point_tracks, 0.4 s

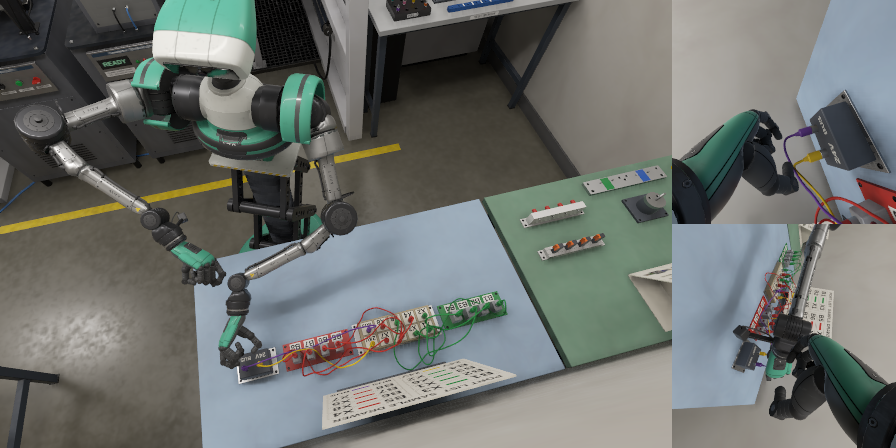R -361 173 983, -3 96 29, 100 5 -7, 24, tips 16 20 106, 16 75 108, 6 43 74, -10 40 66, -21 39 59. L -245 380 1000, 56 82 12, 78 -57 28, 23, tips 16 -20 107, 17 -73 108, 6 -43 71, -10 -41 61, -21 -40 55. Base. Camera 2021, -3 -47 -88
0: (199.2, 245.0, 0.948)
1: (194.9, 285.7, 0.984)
2: (210.7, 286.7, 0.981)
3: (0.016, 0.020, 0.106)
4: (0.016, 0.075, 0.108)
5: (0.006, 0.043, 0.074)
6: (-0.010, 0.040, 0.066)
7: (-0.021, 0.039, 0.059)
10: (221.4, 325.7, 0.985)
11: (253.5, 354.6, 1.006)
12: (240.4, 365.0, 0.994)
13: (0.016, -0.020, 0.107)
14: (0.017, -0.073, 0.108)
15: (0.006, -0.043, 0.071)
16: (-0.010, -0.041, 0.061)
17: (-0.021, -0.040, 0.055)
base: (0.000, 0.000, 0.000)

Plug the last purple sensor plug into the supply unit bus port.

0: (199.1, 245.4, 0.947)
1: (195.0, 285.9, 0.985)
2: (210.9, 286.8, 0.982)
3: (0.017, 0.019, 0.107)
10: (221.1, 325.8, 0.986)
11: (253.5, 354.4, 1.007)
12: (240.0, 365.1, 0.995)
13: (0.016, -0.019, 0.106)
14: (0.017, -0.075, 0.108)
15: (0.006, -0.043, 0.074)
16: (-0.010, -0.039, 0.066)
17: (-0.021, -0.039, 0.058)
